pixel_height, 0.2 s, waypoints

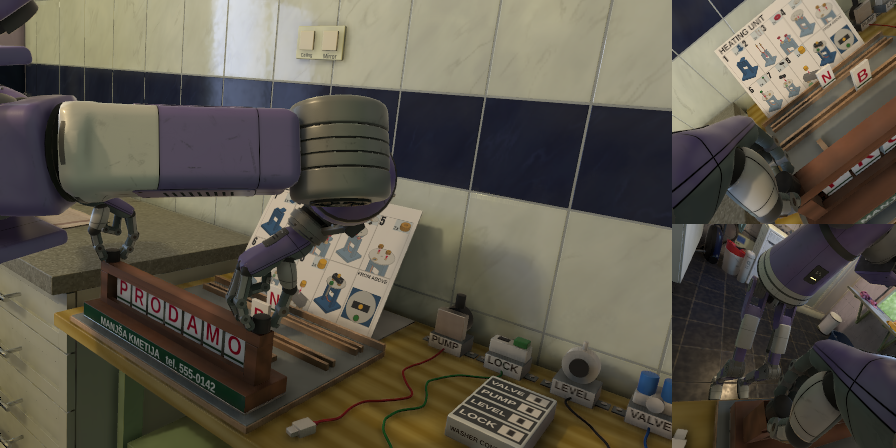R -75 306 718, 1 100 0, -95 0 -31, 21, tips 16 29 124, 23 65 125, 6 64 125, -10 40 59. L -396 306 962, -1 100 0, -66 -1 -75, 21, tips 16 -30 124, 23 -65 125, 6 -66 125, -10 -41 60. Base. Camera 446, 2 21 98, 99 -11 0

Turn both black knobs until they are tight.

R260318141501577500485t500515496i499494499m500494498r500502496 L111252141500577499486t500486496i499506498m500507498r500499497 B500500500
